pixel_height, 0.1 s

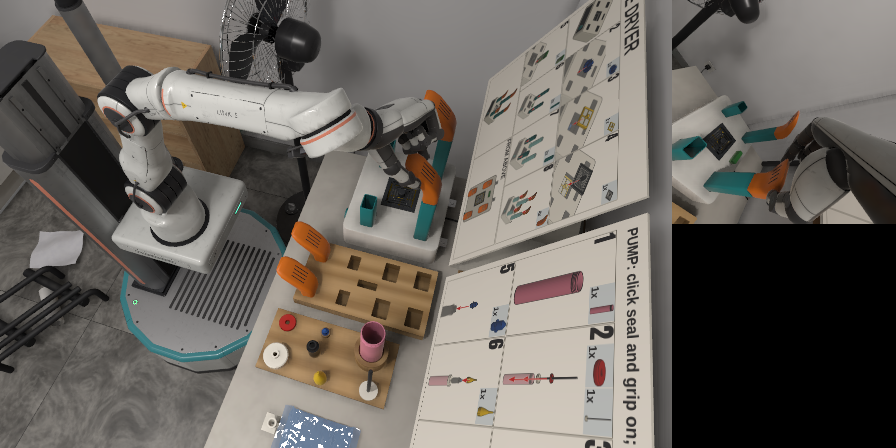R 128 694 519, 52 84 -17, 33 -2 94, 27, tips 22 33 177, 22 100 178, 9 64 89, -15 61 80, -31 59 72. Base. Camera 979, -4 87 50, 100 4 0

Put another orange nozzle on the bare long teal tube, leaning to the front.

R417167280501500500485t501514498i501486497m500500500r500501500l501499500 B500500500
